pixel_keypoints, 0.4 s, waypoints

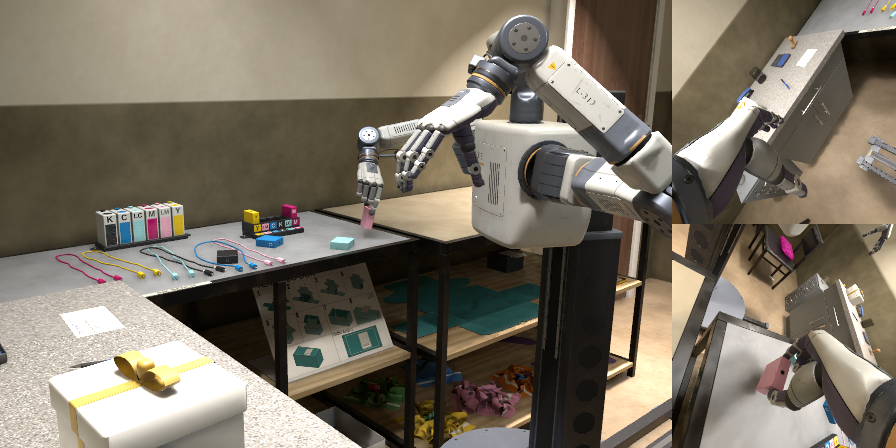R 101 -46 1901, -18 97 18, 21 21 -95, 34, tips 15 12 124, 15 78 125, 7 44 71, -10 40 64, -22 39 58. L 157 -64 937, 0 98 22, 98 -5 19, 96, tips 15 12 123, 21 -106 124, 4 -106 125, -13 -107 122, -28 -104 102. Base. Camera 458, 0 -98 -22

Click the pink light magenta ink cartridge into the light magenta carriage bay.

R521402492516458493514462501t500512498i501487498m500500495r500500496l501501497 L606312500 B500500500
